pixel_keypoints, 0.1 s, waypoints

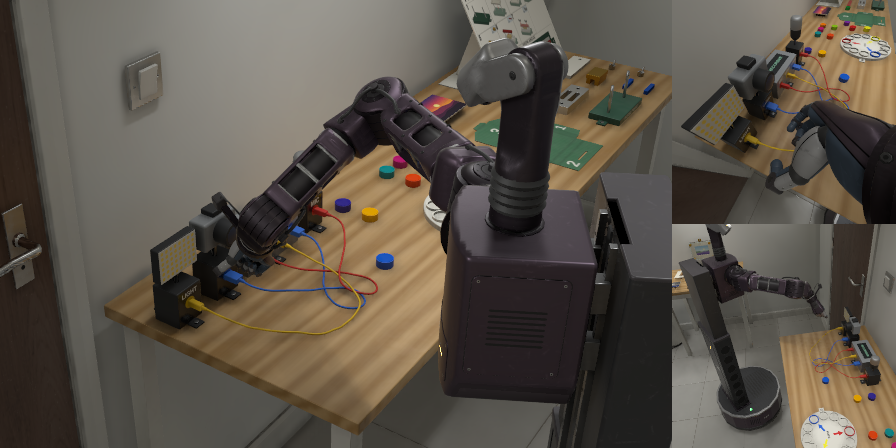R -184 77 1713, -63 62 46, 46 -18 87, 28, tips 13 11 91, 13 67 92, 5 36 62, -8 34 55, -18 33 50. Base. Camera 1128, 2 -85 -52

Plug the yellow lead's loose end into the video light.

R448487491393555484405548483i500500500m500500500r500500498l500499499 B500500500
